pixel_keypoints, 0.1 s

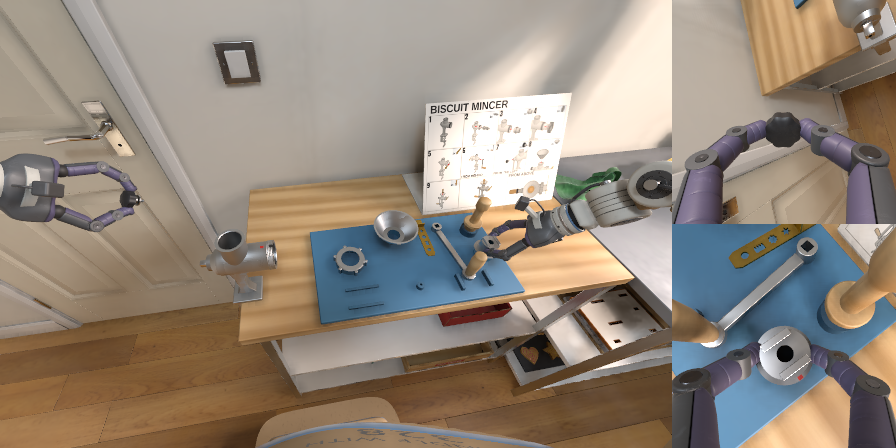R 377 50 656, -46 36 81, 49 -66 57, 35, tips 0 -25 145, 0 26 146. L -370 -44 474, 41 5 91, -8 100 -2, 23, tips 0 19 145, 0 -20 146. Base. Head -9 49. Camera 583, 0 -66 -75

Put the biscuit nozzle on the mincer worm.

R709498484653533493656516480t500524490i500462483 L192444500289474500292450499t500476489i500535482 B500500500 E501500
